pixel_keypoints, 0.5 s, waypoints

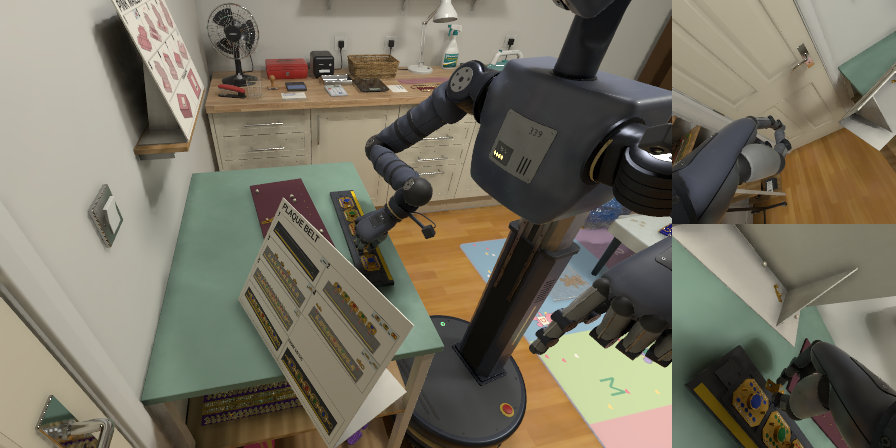R 81 73 959, -15 59 79, -91 24 -35, 3, tips 15 34 125, 17 57 126, 6 45 63, -10 43 56, -22 42 51. L 266 117 356, -3 79 62, 93 -21 31, 0, tips 33 -78 94, 28 -110 122, 5 -40 64, -10 -38 59, -22 -37 55. Base. Camera 718, 3 -78 -62

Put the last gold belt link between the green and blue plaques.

R529494539524529536520530542t503509498i500492498m500500500r500500500l500500500 L828540500t500500500i500501500m500500500r500500500l500500501 B500500500
